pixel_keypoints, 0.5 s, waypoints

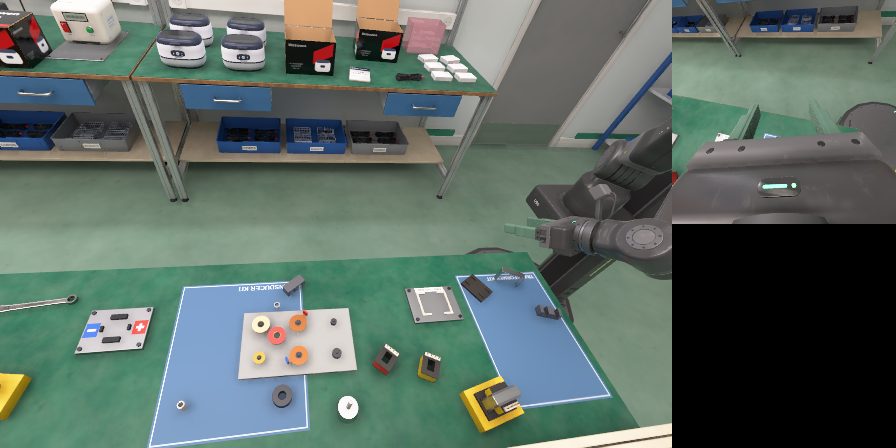R 431 3 727, -45 -15 88, 89 -18 42, 70. Base. Camera 687, 10 -66 -74

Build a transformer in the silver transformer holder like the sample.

R753606451678602452697575456
